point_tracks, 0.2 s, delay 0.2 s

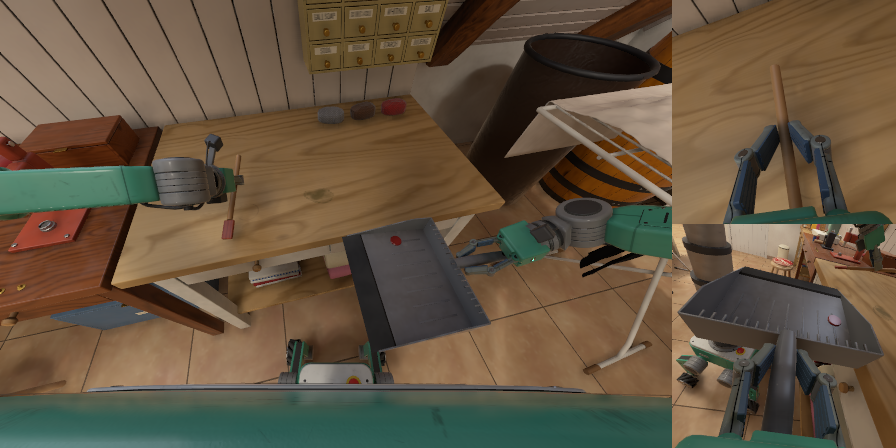R 280 83 482, -89 40 24, -21 -80 56, 22. L -271 -114 590, -6 -20 98, 100 -7 4, 14. Base. Head 0 55. Camera 497, 0 -57 -82
0: (525.8, 240.7, 0.453)
1: (470.4, 270.8, 0.470)
2: (459.9, 253.0, 0.494)
10: (210.2, 180.3, 0.473)
11: (238.8, 179.3, 0.591)
12: (225.8, 180.1, 0.590)
base: (0.000, 0.000, 0.000)
head: (0.001, 0.959)

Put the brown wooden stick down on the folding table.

0: (532.9, 226.4, 0.451)
1: (467.4, 241.1, 0.489)
2: (464.8, 233.3, 0.501)
10: (168.1, 191.0, 0.483)
11: (204.9, 188.7, 0.601)
12: (197.2, 188.6, 0.601)
